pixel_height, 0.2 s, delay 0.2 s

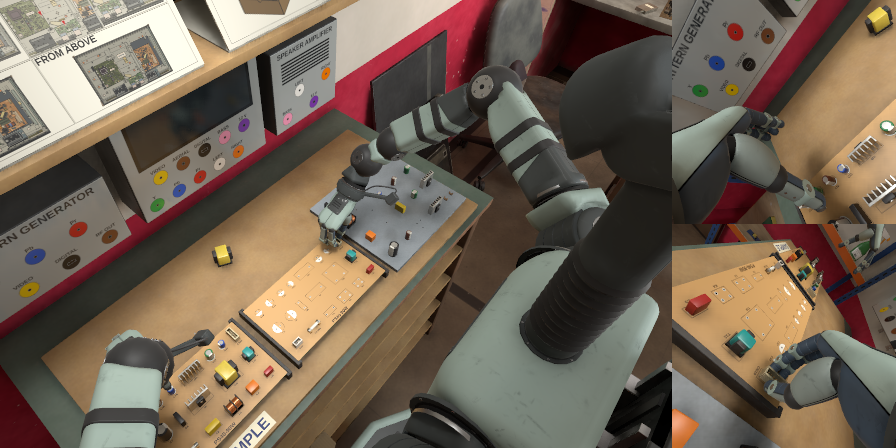R 21 856 645, -2 100 -2, -70 -3 -71, 7, tips 13 28 104, 20 47 105, 5 48 105, -8 36 47. L -288 748 301, 0 100 0, 75 0 -66, 81, tips 13 10 103, 18 -89 104, 3 -89 105, -11 -90 102. Base. Camera 904, 2 78 63, 100 -3 0

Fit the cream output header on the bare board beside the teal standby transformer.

R334237054500500500493t501512497i499493498m499494498r500500500 L147364157 B500500500
